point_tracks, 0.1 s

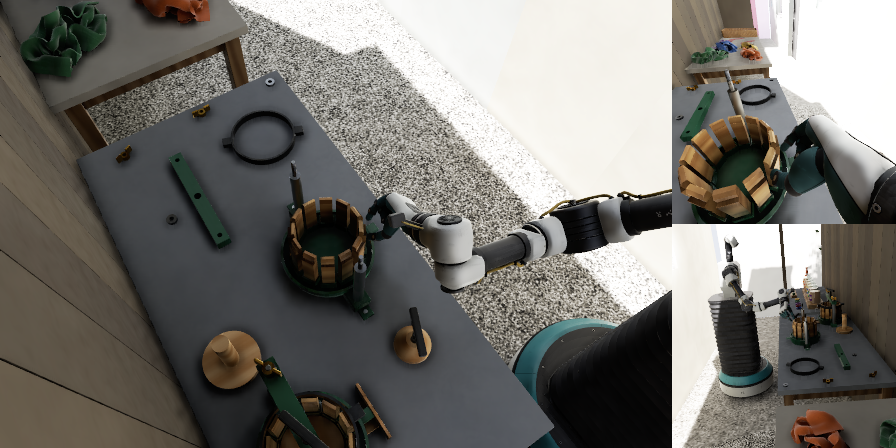R 74 4 1089, -58 39 72, -2 -89 46, 18, tips 15 24 124, 15 70 125, 7 44 65, -10 41 57, -22 42 52. Base. Camera 1104, -1 -48 -87
0: (409.1, 201.0, 1.003)
1: (370.8, 232.8, 1.080)
2: (369.8, 216.9, 1.098)
3: (0.015, 0.024, 0.124)
4: (0.015, 0.070, 0.125)
5: (0.007, 0.044, 0.065)
6: (-0.010, 0.041, 0.057)
7: (-0.022, 0.042, 0.052)
base: (0.000, 0.000, 0.000)

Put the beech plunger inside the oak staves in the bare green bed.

0: (414.9, 195.9, 0.987)
1: (375.7, 228.6, 1.065)
2: (374.7, 212.3, 1.083)
5: (0.007, 0.044, 0.071)
6: (-0.010, 0.040, 0.062)
7: (-0.022, 0.040, 0.056)
